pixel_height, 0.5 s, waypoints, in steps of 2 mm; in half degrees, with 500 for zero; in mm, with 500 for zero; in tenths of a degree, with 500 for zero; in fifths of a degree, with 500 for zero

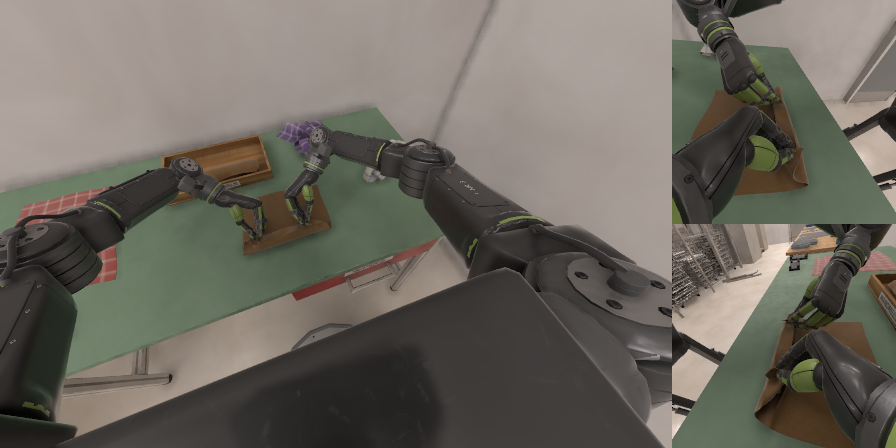R -86 535 347, 21 73 -65, -96 4 -27, 0, tips 14 45 123, 19 56 126, 2 49 127, -13 47 122, -27 49 109. L -214 535 299, 27 73 -63, -90 -4 -43, 0, tips 14 -39 125, 21 -50 126, 2 -47 126, -12 -47 121, -28 -49 110. Base. Head -20 58. Camera 1428, 0 85 53, 100 0 0

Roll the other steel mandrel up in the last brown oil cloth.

R304219445497500498500t505526486i500480491m503489494r500500500l500500500 L256233445497500499500t504469485i498518492m503510495r500500500l500500500 B500499500
